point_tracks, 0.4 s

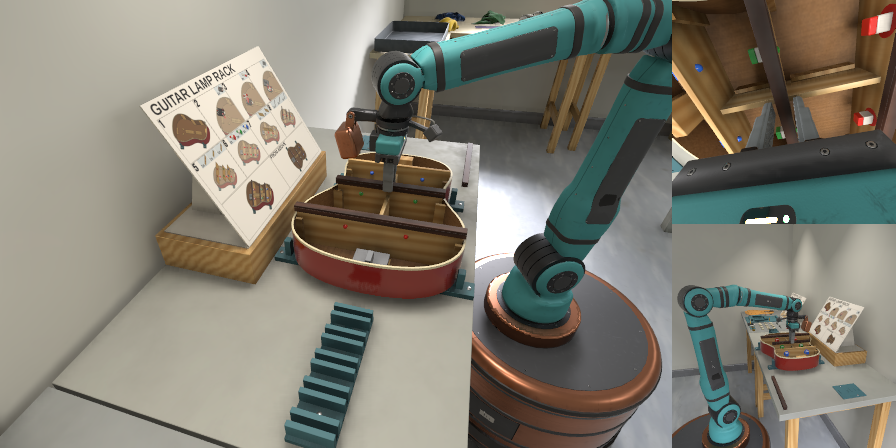R 118 -92 864, 2 80 59, -29 57 -76, 25. Camera 549, -2 -80 -60
0: (391.8, 130.0, 0.793)
1: (390.2, 176.3, 0.881)
2: (386.4, 186.4, 0.847)

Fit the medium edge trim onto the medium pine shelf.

0: (408.7, 109.5, 0.808)
1: (403.3, 156.6, 0.899)
2: (404.6, 166.6, 0.861)
